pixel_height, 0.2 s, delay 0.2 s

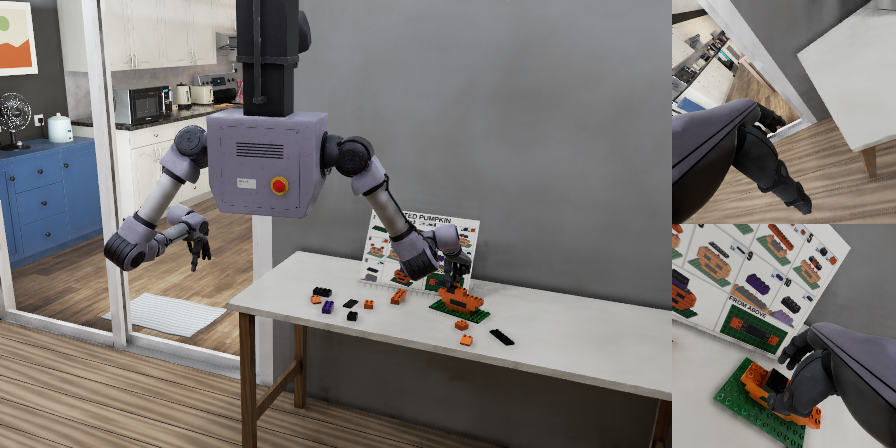R 425 823 1996, -1 100 0, 59 0 81, 44, tips 15 17 124, 23 77 126, 5 76 125, -11 40 66, -27 37 59. L -456 781 2015, 0 100 0, -18 0 -98, 96, tips 15 12 123, 26 -105 124, 5 -106 125, -16 -106 122, -40 -102 103. Base. Camera 929, 1 30 95, 100 -2 0

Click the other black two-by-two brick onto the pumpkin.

R434277124500456500501t500500500i500500500m500500500r500500499l500500500 L199261147t500500500 B500500500
